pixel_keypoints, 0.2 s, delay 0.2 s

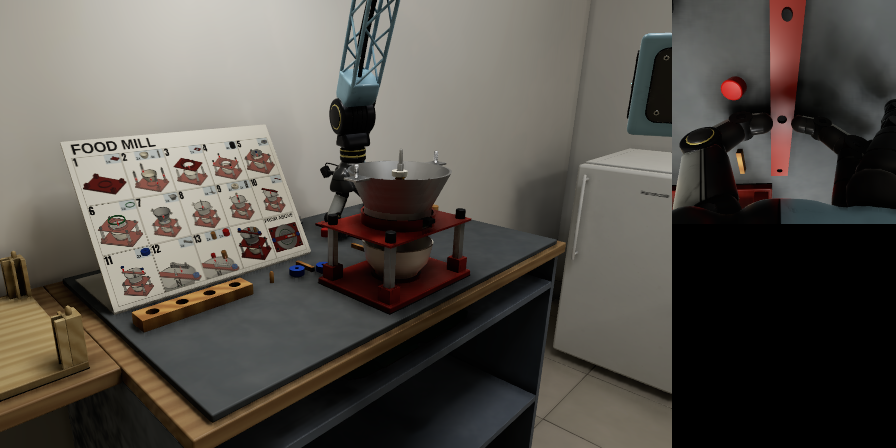R 44 20 1216, 3 95 33, 73 -24 64, 22, tips 0 -26 158, 30 125 156, 0 19 160, -30 127 155. Base. Camera 393, 0 -96 -29

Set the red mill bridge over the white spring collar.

R516422494513497498521493490t500503499i500500500m500496498r500500500 B500500500
